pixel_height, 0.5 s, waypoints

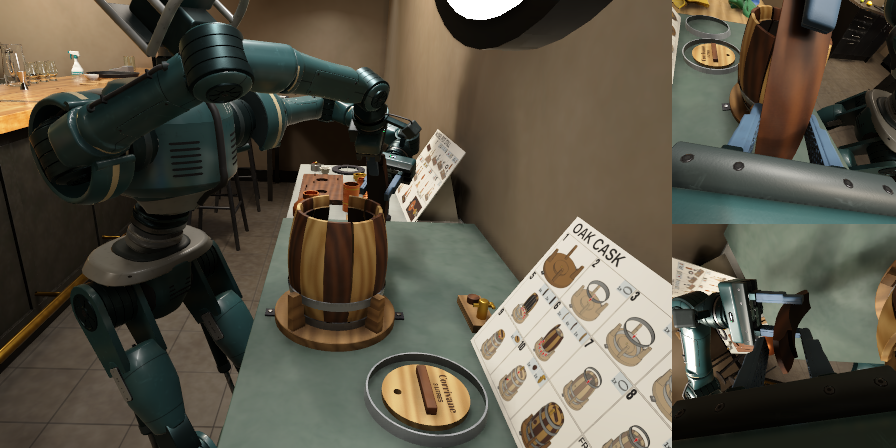R 94 237 993, 17 77 62, -19 64 -75, 39. L 103 317 1035, -43 41 -81, -90 -8 43, 48. Base. Camera 531, 1 36 93, 100 -4 0

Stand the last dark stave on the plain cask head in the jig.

R375161293502500500462 L375190215500500499490 B500500500
